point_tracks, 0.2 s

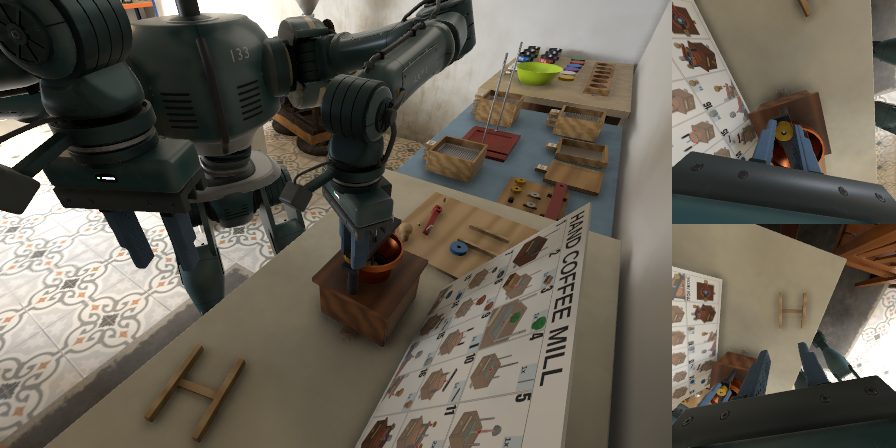R -177 33 351, 1 79 62, -100 -5 8, 40. L 25 42 486, 1 78 62, -40 -57 72, 22. Base. Camera 512, -2 -79 -62
0: (117.2, 147.6, 0.277)
1: (191.8, 256.2, 0.348)
2: (136.9, 252.9, 0.353)
10: (354.0, 180.2, 0.411)
11: (346.0, 242.9, 0.502)
12: (359.0, 261.4, 0.471)
base: (0.000, 0.000, 0.000)

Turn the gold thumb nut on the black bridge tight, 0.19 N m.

0: (117.0, 147.7, 0.276)
1: (191.7, 256.2, 0.348)
2: (136.8, 253.0, 0.353)
10: (354.0, 180.2, 0.411)
11: (349.4, 247.4, 0.494)
12: (355.2, 256.5, 0.479)
